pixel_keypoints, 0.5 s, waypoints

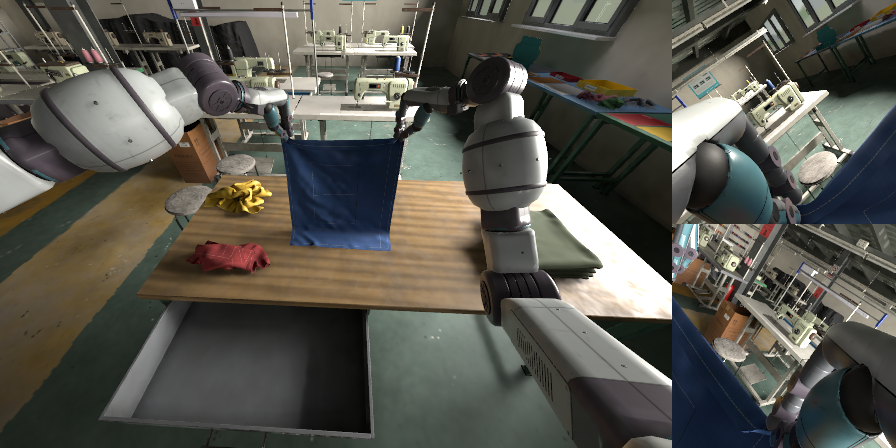R 192 -271 668, -23 44 87, -55 -79 25, 0, tips 20 49 153, 30 60 154, 8 60 154. L -151 -277 673, 16 40 90, -41 86 -31, 0, tips 21 -46 154, 31 -63 155, 8 -59 153. Base. Head 0 45. Camera 1471, 0 -71 -71

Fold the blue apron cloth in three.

R581319553562375545558369545t506537482i498476488m499488493 L436320555451374546453367546t505460482i497526487m499508495 B500500500
